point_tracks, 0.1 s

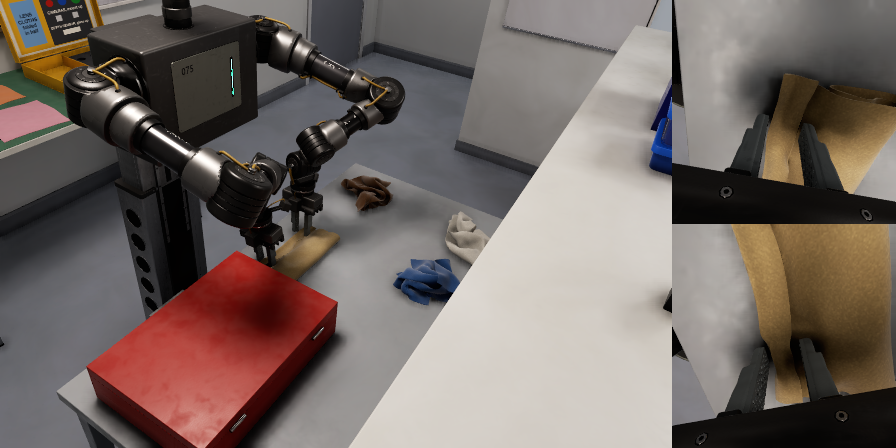R -187 93 1378, 5 77 64, 83 33 -46, 31. L -101 15 1492, -7 86 50, 83 32 -45, 31. Base. Camera 941, 7 -80 -60
0: (258.8, 223.1, 1.302)
1: (258.0, 254.2, 1.390)
2: (272.5, 261.1, 1.367)
10: (301.6, 191.2, 1.431)
11: (307.4, 231.1, 1.480)
12: (293.3, 225.3, 1.503)
base: (0.000, 0.000, 0.000)

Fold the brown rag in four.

0: (259.6, 220.6, 1.295)
1: (257.9, 251.5, 1.384)
2: (273.3, 258.9, 1.360)
10: (302.3, 188.3, 1.425)
11: (308.2, 228.7, 1.473)
12: (293.4, 222.6, 1.497)
base: (0.000, 0.000, -0.001)
